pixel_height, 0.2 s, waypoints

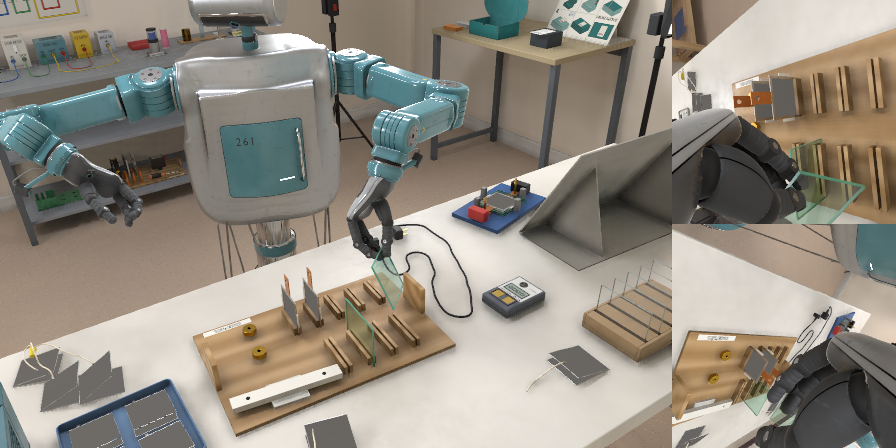R -427 514 956, 55 43 -72, 59 41 69, 22, tips 15 29 125, 24 65 125, 6 66 125. L 51 601 932, 28 80 -53, 90 -41 -14, 0, tips 15 -40 124, 24 -52 125, 6 -53 125. Base. Camera 785, -3 50 87, 100 6 0

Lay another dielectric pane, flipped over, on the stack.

R119216271500500500499t500500500i500500500m500500500 L383245192496515488500t502482493i497509496m499509496 B500500500
